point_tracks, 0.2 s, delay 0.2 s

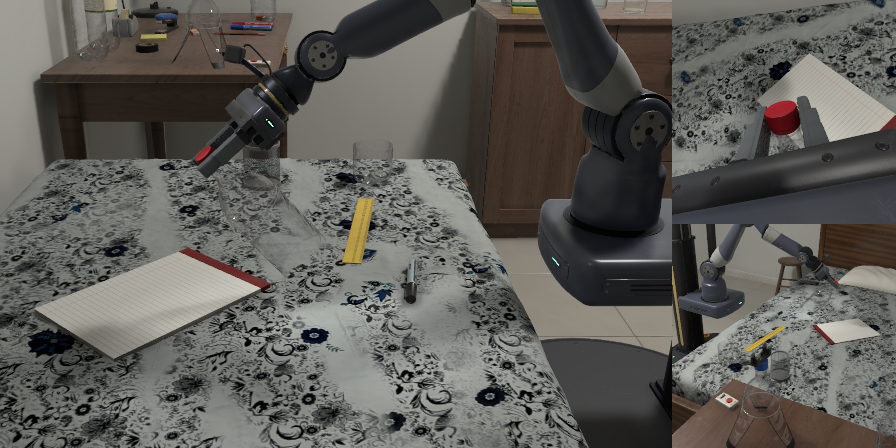R -187 -86 1115, -74 68 1, -32 -36 87, 31. Camera 591, 0 -92 -39
0: (265.9, 105.5, 1.114)
1: (207.2, 167.9, 1.093)
2: (200.9, 157.4, 1.137)

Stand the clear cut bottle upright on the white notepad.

0: (258.9, 104.7, 1.124)
1: (195.0, 159.6, 1.098)
2: (189.4, 151.3, 1.134)
